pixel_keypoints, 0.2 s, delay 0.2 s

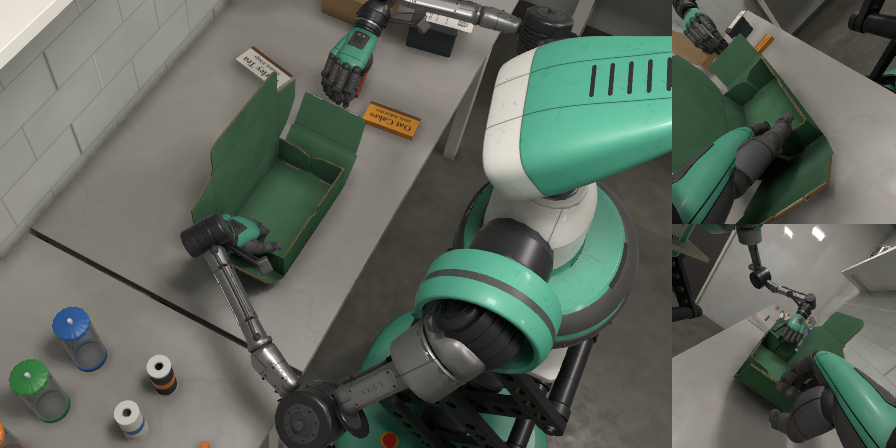R 24 -261 1558, -24 78 58, -39 47 -79, 21, tips 15 29 125, 21 65 126, 4 65 125, -13 65 122, -28 67 109. L -179 72 1416, -17 59 79, -46 65 -60, 0, tips 64 -96 80, 23 -80 105, 5 -84 112, -13 -78 107, -32 -69 91. Base. Camera 1321, 6 -52 -85

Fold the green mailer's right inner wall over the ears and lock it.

R516258506502336497497342498t500500500i500500499m500500500r500500500l500500500 L408502507400566505406555505t500500500i501498501m498500500r499497501l500500500 B500500500
